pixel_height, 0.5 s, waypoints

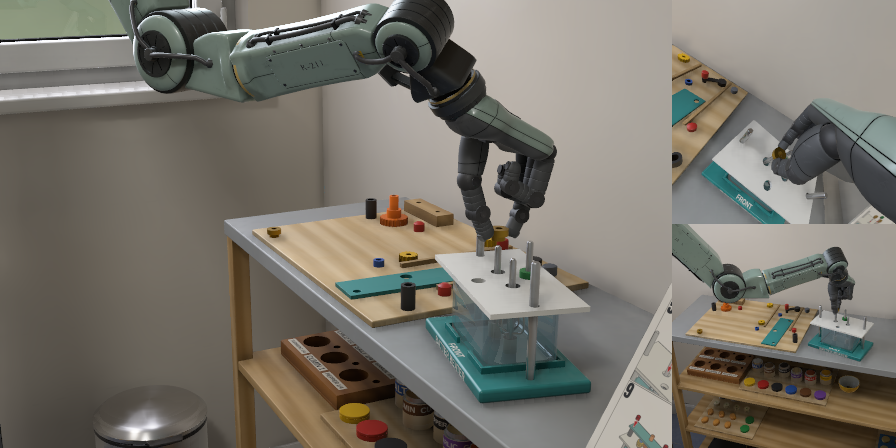R 191 315 1077, 0 100 0, 95 0 31, 8, tips 20 37 148, 22 73 150, 8 54 75, -13 51 67. Camera 477, 0 28 96, 100 1 0

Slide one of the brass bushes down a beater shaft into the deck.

R500229154500500500492t501511497i502490497m500499501r500499501
